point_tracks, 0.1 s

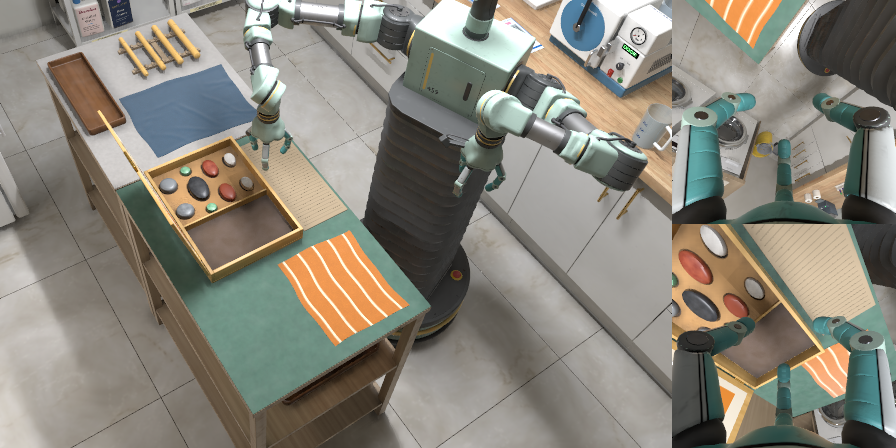R -193 -199 1858, -9 58 81, 82 50 -27, 74, tips 0 -45 146, 39 22 147, -39 22 146. L 323 -101 1574, -9 58 81, -28 -79 54, 73, tips 0 45 146, 39 -22 146, -39 -22 146. Base. Camera 1604, 9 -58 -81
0: (267.2, 123.3, 1.760)
1: (254.1, 145.3, 1.870)
2: (280.4, 160.9, 1.845)
3: (0.000, -0.045, 0.146)
4: (0.039, 0.022, 0.147)
5: (-0.039, 0.022, 0.146)
10: (483.1, 147.5, 1.477)
11: (462.0, 166.7, 1.599)
12: (477.4, 196.1, 1.549)
13: (0.000, 0.045, 0.146)
14: (0.039, -0.022, 0.146)
15: (-0.039, -0.022, 0.146)
base: (0.000, 0.000, 0.000)

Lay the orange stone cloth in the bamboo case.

0: (266.9, 123.0, 1.762)
1: (253.8, 144.9, 1.872)
2: (280.1, 160.5, 1.846)
10: (482.6, 146.7, 1.477)
11: (461.6, 165.9, 1.600)
12: (476.9, 195.4, 1.549)
13: (0.000, 0.045, 0.147)
base: (0.025, 0.044, -0.060)
